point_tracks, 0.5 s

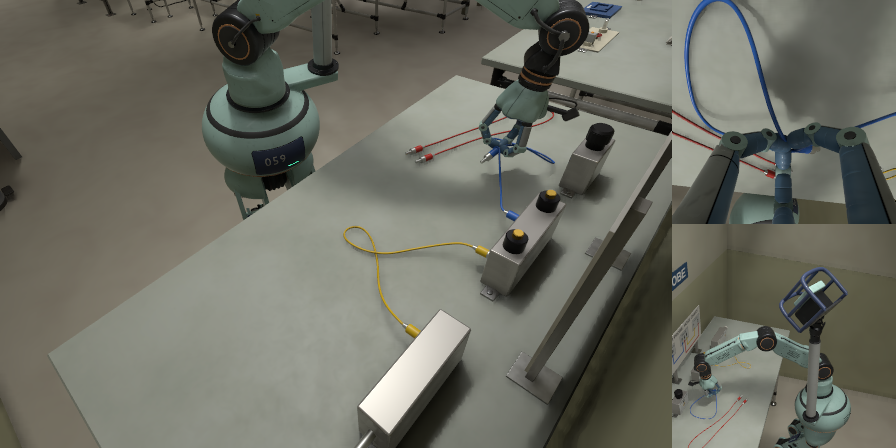R 350 -161 850, -13 68 72, -77 39 -50, 0, tips 0 1 133, 11 6 131, -8 4 133. Camera 1430, -6 -71 -71
0: (524.5, 97.2, 0.764)
1: (500.7, 146.8, 0.855)
2: (495.4, 149.5, 0.845)
3: (0.000, 0.001, 0.133)
4: (0.011, 0.006, 0.131)
5: (-0.008, 0.004, 0.133)

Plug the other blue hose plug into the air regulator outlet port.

0: (521.3, 77.3, 0.785)
1: (498.4, 131.7, 0.864)
2: (499.1, 135.4, 0.848)
3: (0.000, 0.011, 0.123)
4: (0.000, 0.000, 0.122)
5: (0.009, -0.005, 0.120)
